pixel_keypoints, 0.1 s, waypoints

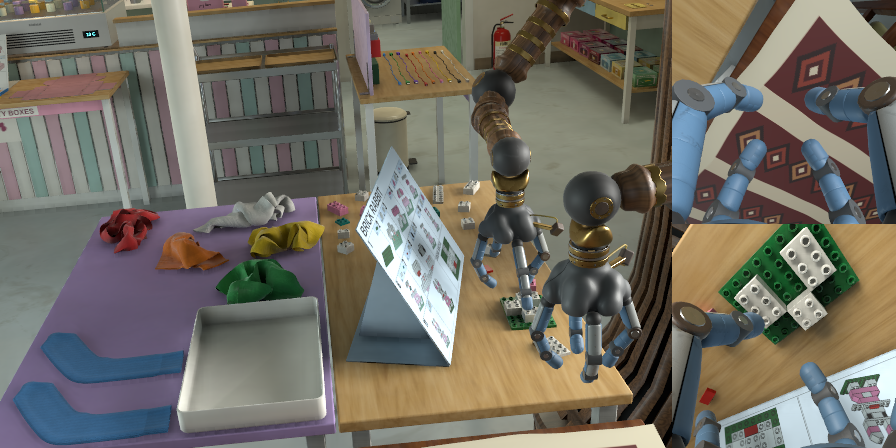R 382 121 1712, 8 92 39, -99 10 -3, 56, tips 0 -38 179, 135 0 166, 0 37 178, -131 0 170. L 403 219 1271, 8 91 41, 99 -4 -11, 60, tips 0 40 179, 40 0 179, 0 -40 179, -40 0 179. Base. Camera 909, -8 -91 -41

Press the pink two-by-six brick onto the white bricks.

R664478540681545543647555536t500498500i510500492m500503500r489500491 L747601501770697500716697501i500500500m500500500r500500500 B500500500
